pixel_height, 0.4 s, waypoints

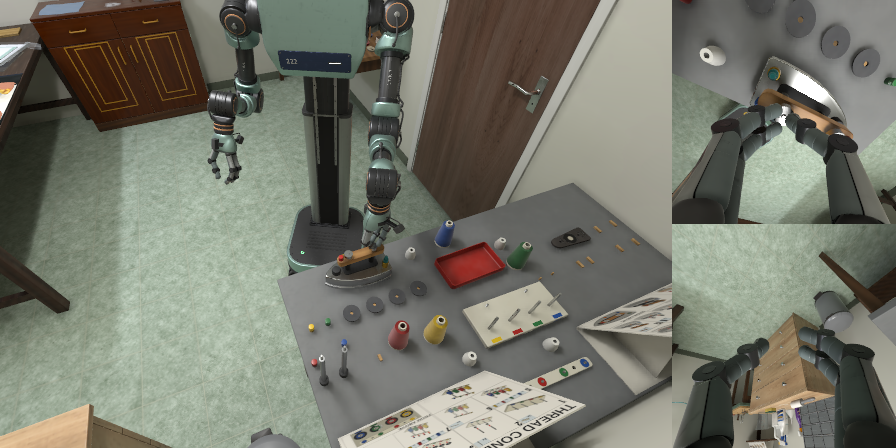R -376 753 852, -15 91 -38, 88 -5 -48, 32, tips 0 -25 145, 12 24 147, -12 24 147. L 107 795 609, 0 100 -1, -69 -1 -72, 2, tips 0 10 145, 12 -10 146, -12 -9 146. Base. Camera 942, 0 76 65, 100 0 0

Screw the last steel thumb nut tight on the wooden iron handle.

R223176188500500500501t500500500i500500500m500500500 L373243140501593499501t500501501i500500501m500500500 B500500500
